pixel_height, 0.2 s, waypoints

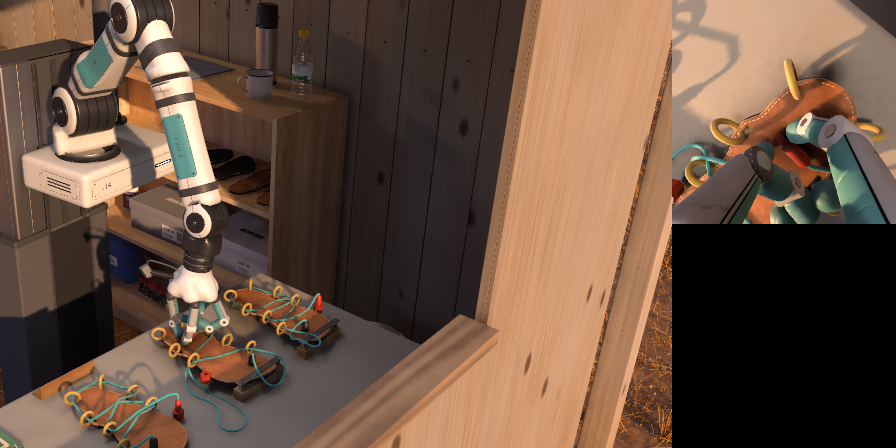R -246 929 1404, -16 98 -11, 82 19 55, 37, tips 0 25 107, 16 -5 147, 16 22 108, -16 21 108, -15 -5 147. Base. Camera 975, 3 43 90, 100 -7 0

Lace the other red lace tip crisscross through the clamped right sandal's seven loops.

R187330047505493494501t500501501i500500500m500499500r500500500l500500500 B500500500
